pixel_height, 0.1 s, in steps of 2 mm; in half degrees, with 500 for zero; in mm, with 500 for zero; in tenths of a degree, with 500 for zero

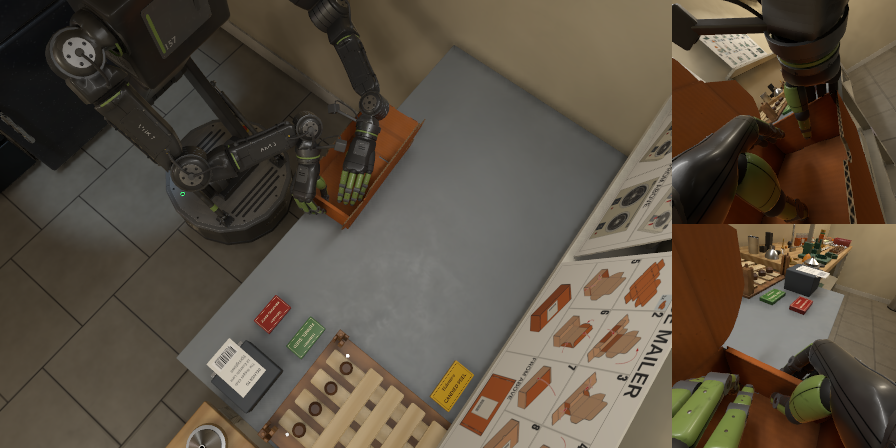R -3 1145 434, 40 88 -25, -48 -3 -88, 5, tips 17 35 124, 21 56 126, 4 54 125, -13 55 122, -27 52 110. L 61 1139 489, -14 87 -48, 23 50 84, 91, tips 13 4 124, 21 -101 126, 4 -103 125, -13 -103 122, -28 -102 103. Base. Camera 1982, 3 95 32, 100 -3 0

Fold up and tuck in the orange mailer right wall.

R322206415501500501495t497504498i499495498m500496498r500499500l500500500 L344188415497501501497t499496501i500498499m500501500r500500500l500500501 B500500500
